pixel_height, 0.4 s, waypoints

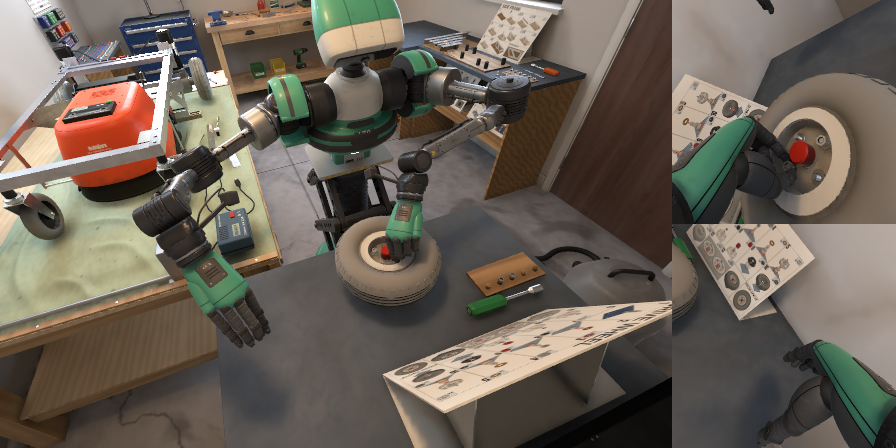R -203 496 304, 0 100 0, 74 0 -68, 95, tips 15 -8 124, 21 102 126, 4 102 125, -12 103 122, -27 100 104. L 109 585 498, 10 99 -10, 42 5 91, 2, tips 15 -34 124, 16 -58 126, 7 -44 69, -10 -41 61, -21 -40 55. Base. Camera 690, -5 69 73, 100 7 0

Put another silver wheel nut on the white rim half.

R244311194500500500501t500499500i500501499m500500500l500501499 L398254106500500500498t500495499i501505498m500500500r500500500l500500500 B500500500
